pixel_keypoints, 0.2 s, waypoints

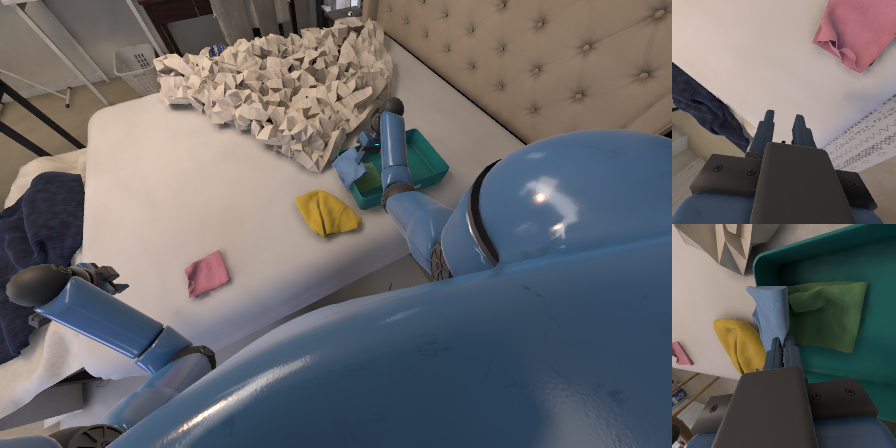R 95 -252 888, -36 49 79, 85 -18 50, 7. L -612 166 624, -29 23 93, 67 74 2, 28. Base. Camera 809, 0 -48 -88

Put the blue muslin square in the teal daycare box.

R541377534524411535527411528 L249588500 B500500500
